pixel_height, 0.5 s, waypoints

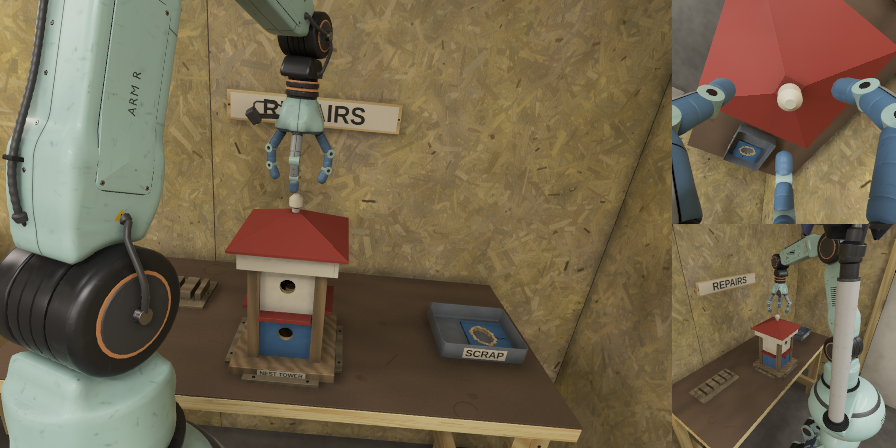R -58 205 735, -1 100 0, 2 0 100, 89, tips 0 -52 146, 45 26 147, -46 26 147. Base. Camera 610, 3 37 93, 100 -9 0

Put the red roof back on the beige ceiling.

R291165448500500500501t500500500i500500500m499500500 B500500500
